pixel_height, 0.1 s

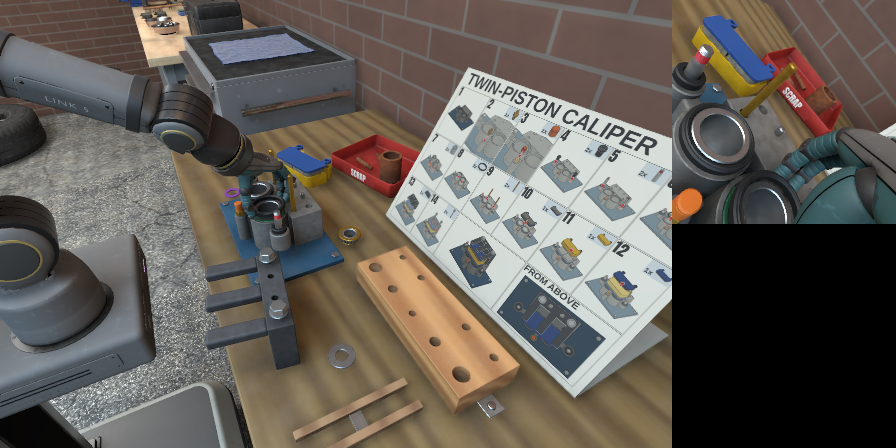R -126 364 529, 0 100 0, 70 -1 71, 53, tips 12 5 105, 20 71 105, 5 71 105. Base. Camera 457, -2 62 79, 100 3 0

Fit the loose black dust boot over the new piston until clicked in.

R267206085500500500485t501521498i499489499m500490498 B500500500
